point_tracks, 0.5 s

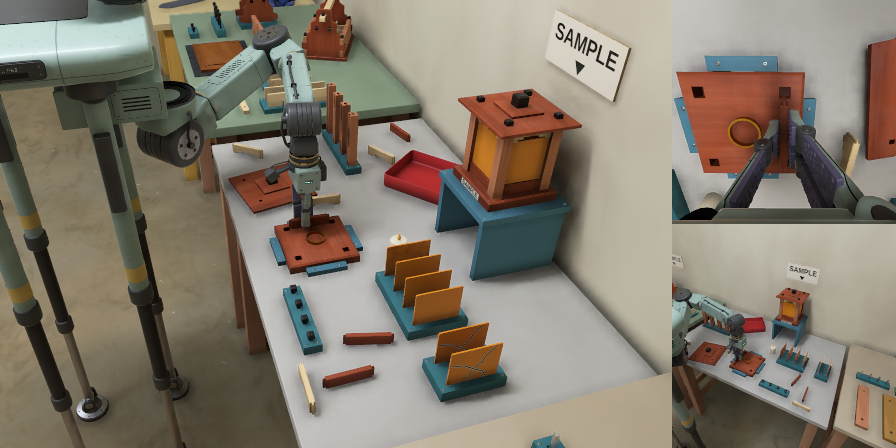R -72 -15 1394, -2 81 59, -30 -57 77, 9. Base. Camera 859, 2 -81 -59
0: (303.1, 171.2, 1.324)
1: (305.1, 220.1, 1.383)
2: (301.8, 213.1, 1.405)
base: (0.000, 0.000, 0.000)

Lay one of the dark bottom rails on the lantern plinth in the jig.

0: (303.1, 171.2, 1.325)
1: (305.9, 221.7, 1.379)
2: (301.2, 211.7, 1.411)
